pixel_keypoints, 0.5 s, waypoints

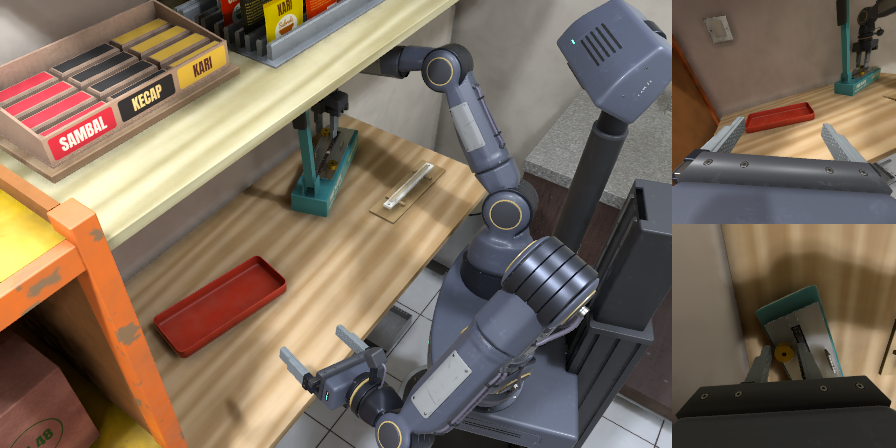R -26 -253 1555, 0 72 70, 82 40 -41, 36. L -36 206 996, -62 -45 65, 77 -20 60, 110. Base. Camera 998, 0 -71 -70

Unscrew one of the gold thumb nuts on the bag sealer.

R489300500484355498495363502 L523743500507659500447696500 B500500500
